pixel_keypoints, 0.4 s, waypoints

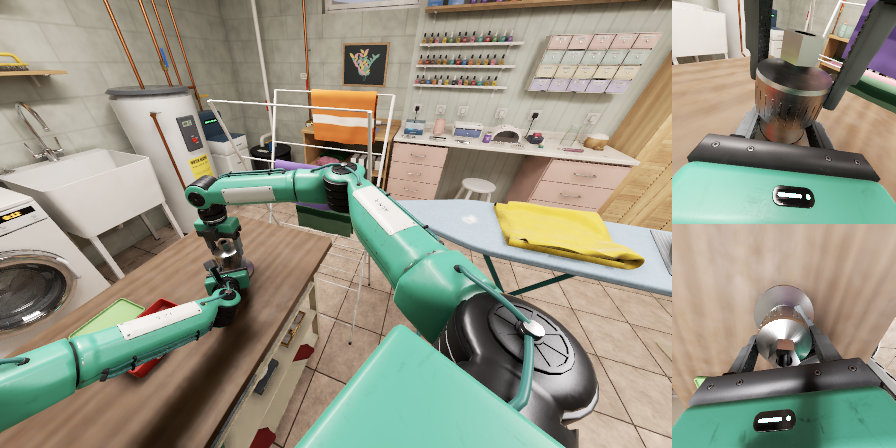R -342 87 706, 0 82 58, 100 6 -8, 73. L -344 130 742, -30 -37 88, 95 -18 25, 61. Base. Camera 583, 0 -81 -58

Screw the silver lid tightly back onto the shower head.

R380493500387530530395550468 L391590501407554498385560502 B500500500
